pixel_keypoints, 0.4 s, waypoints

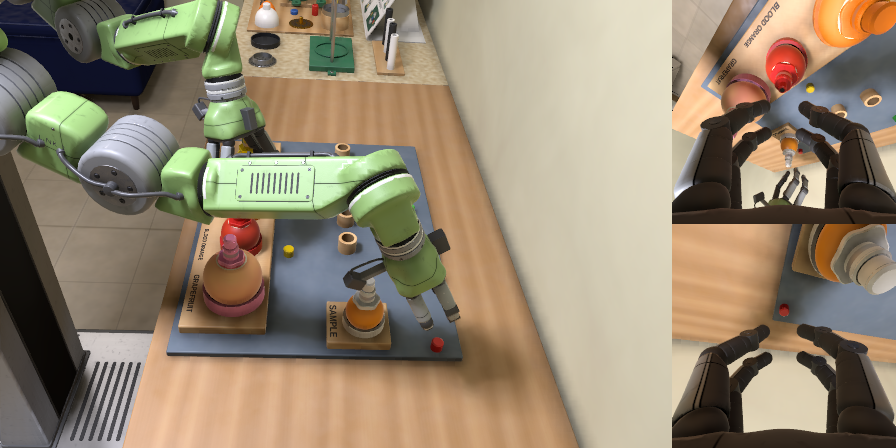R 138 116 827, 36 62 70, -27 -64 71, 29, tips 19 -23 147, 18 22 146, -18 23 147, -18 -23 147. L -143 -60 934, 14 89 43, 66 -41 63, 31, tips 18 23 146, 18 -23 147, -18 -23 147, -18 23 146. Base. Camera 1604, 6 -76 -65

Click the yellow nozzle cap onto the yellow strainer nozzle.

R581586551611670544596629546i500500500m500500500r500500500 L433393531452476547433499543t501501501i500500500m500500500r500501501 B500500500
